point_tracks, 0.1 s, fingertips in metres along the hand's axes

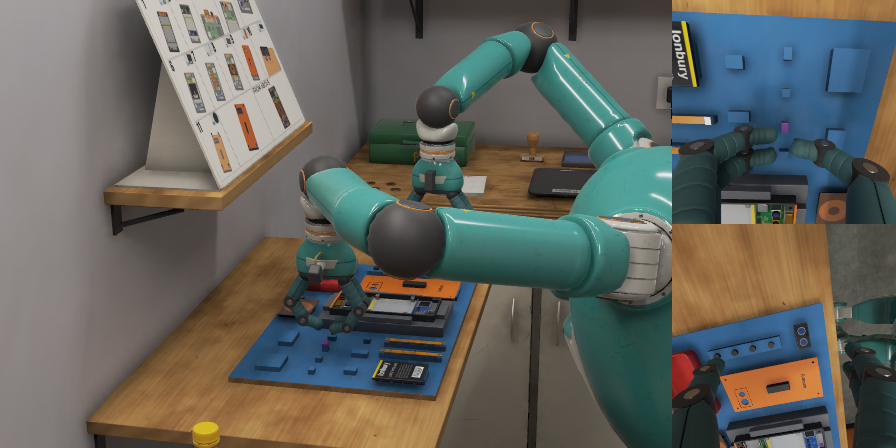R 175 27 1944, 2 95 31, 91 10 -39, 126, tips 0 -75 146, 12 74 147, -12 74 147. L -13 159 1681, 1 95 31, -97 -7 25, 13, tips 0 16 129, 12 -14 131, -12 -14 131. Base. Camera 1602, -2 -95 -30
0: (436.3, 171.9, 1.907)
1: (396.6, 234.2, 1.972)
2: (476.6, 243.4, 1.915)
3 thumb: (0.000, -0.075, 0.146)
4 index: (0.012, 0.074, 0.147)
5 middle: (-0.012, 0.074, 0.147)
10: (325.1, 253.8, 1.644)
11: (315.7, 328.2, 1.685)
12: (336.8, 330.2, 1.677)
13 thumb: (0.000, 0.016, 0.129)
14 index: (0.012, -0.014, 0.131)
15 middle: (-0.012, -0.014, 0.131)
base: (0.000, 0.000, 0.000)

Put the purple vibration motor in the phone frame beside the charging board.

10: (325.0, 257.7, 1.645)
11: (315.4, 332.0, 1.686)
12: (336.7, 334.0, 1.678)
13 thumb: (0.000, 0.016, 0.130)
14 index: (0.012, -0.015, 0.131)
